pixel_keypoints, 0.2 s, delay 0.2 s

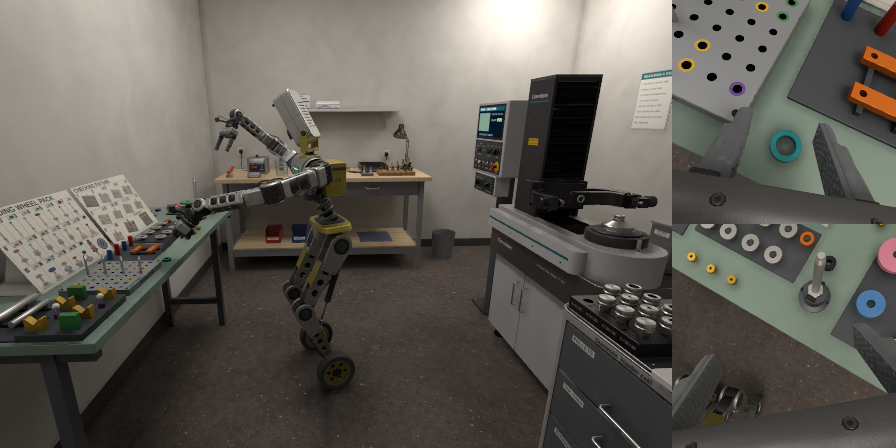R -630 -416 2012, -35 93 -10, -70 -19 69, 110. L -665 83 1417, -69 73 -3, -29 -24 93, 52. Base. Camera 501, 0 -96 -27

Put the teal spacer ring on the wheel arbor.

R394357500 L352499514330527507329536509
